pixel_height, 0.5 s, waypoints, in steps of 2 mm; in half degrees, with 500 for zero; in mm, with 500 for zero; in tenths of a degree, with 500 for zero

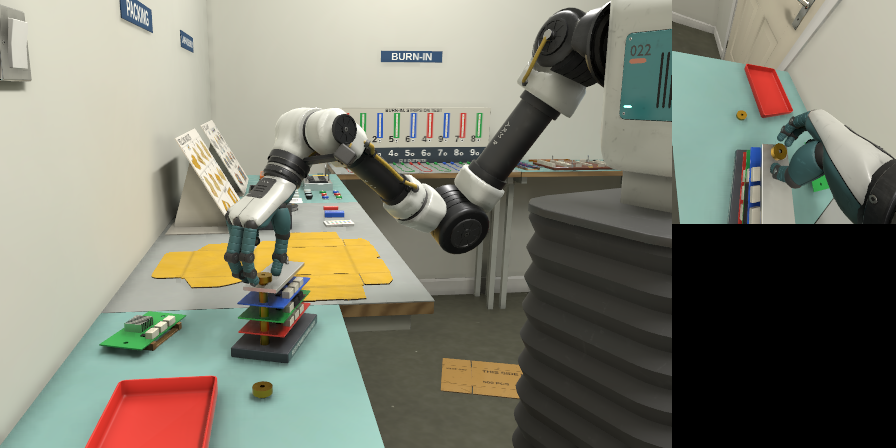R -106 259 817, 0 100 0, -66 0 -75, 35, tips 15 22 124, 24 73 125, 6 72 125, -10 41 60, -22 40 54. Base. Camera 1190, 0 22 97, 100 0 0

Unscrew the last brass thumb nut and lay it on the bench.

R262271465500620500501t500499500i500499500m500500500r500499506l500499505 B500500500
